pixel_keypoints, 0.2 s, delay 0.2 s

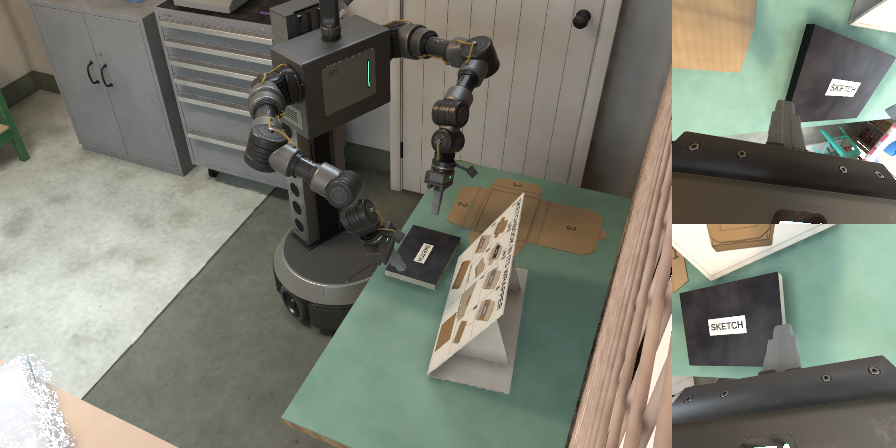R 172 112 1758, 56 64 53, -32 75 -57, 0. L 293 -40 1935, -13 94 31, -42 23 -88, 0. Base. Camera 2062, -6 -76 -65

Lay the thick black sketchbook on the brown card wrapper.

R540523503564560503562569503 L605422502597481502599479502 B500500500
